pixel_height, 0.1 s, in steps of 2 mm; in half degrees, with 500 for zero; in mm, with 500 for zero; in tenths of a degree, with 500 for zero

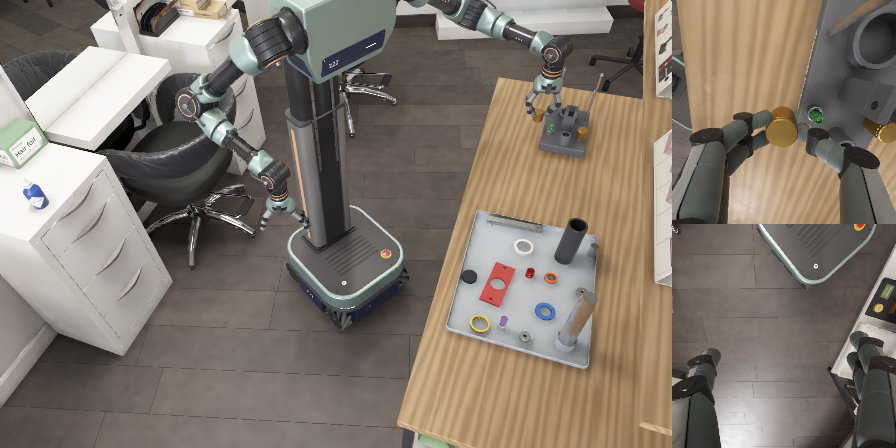R -247 1312 1098, 0 100 0, 100 0 -3, 126, tips 0 -75 146, 12 74 147, -12 74 147. L 623 1171 1443, 1 100 0, 97 -1 -24, 22, tips 0 19 145, 12 -20 146, -12 -20 146. Base. Camera 2129, -5 77 64, 100 6 0

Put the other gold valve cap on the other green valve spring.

R284225408500500500500t500500500i500500500m500500500 L541111479500499500485t500486495i500511496m500511497 B500500500
